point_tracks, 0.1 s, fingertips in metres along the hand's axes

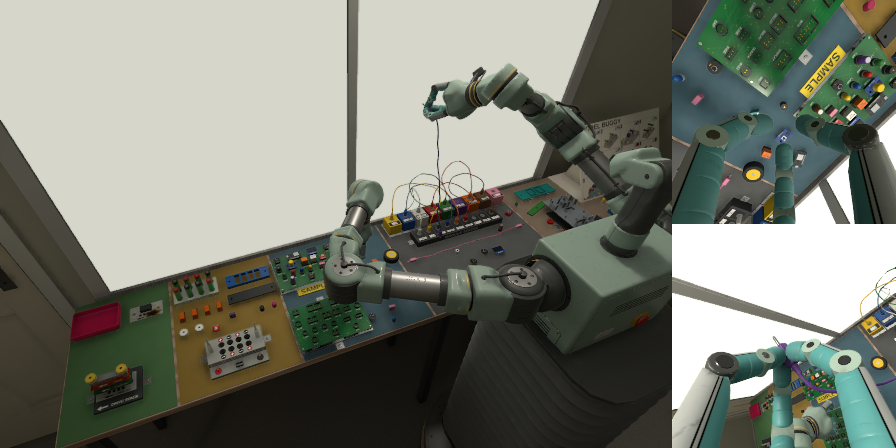R 254 -313 1073, -48 -6 87, 33 91 24, 4, tips 0 -7 143, 12 4 145, -10 4 145. L 45 94 1235, -15 73 66, -99 -10 -11, 26, tips 0 21 147, 18 -10 146, -18 -10 147. Base. Camera 1099, -2 -74 -67
0: (463.1, 97.1, 0.968)
1: (427.9, 102.3, 1.070)
2: (430.4, 111.1, 1.076)
3 thumb: (0.000, -0.007, 0.143)
4 index: (0.012, 0.004, 0.145)
5 middle: (-0.010, 0.004, 0.145)
10: (356.7, 225.0, 1.156)
11: (342.0, 252.5, 1.233)
12: (356.7, 253.9, 1.238)
13 thumb: (0.000, 0.021, 0.147)
14 index: (0.018, -0.010, 0.146)
15 middle: (-0.018, -0.010, 0.147)
base: (0.000, 0.000, 0.000)

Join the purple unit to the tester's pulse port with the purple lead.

0: (463.1, 97.0, 0.968)
1: (428.0, 102.6, 1.070)
2: (430.3, 110.7, 1.075)
3 thumb: (0.000, -0.008, 0.144)
4 index: (-0.009, 0.002, 0.133)
5 middle: (0.011, 0.000, 0.132)
10: (356.6, 225.0, 1.156)
11: (342.0, 252.5, 1.233)
12: (356.7, 253.9, 1.238)
base: (0.000, -0.010, -0.001)
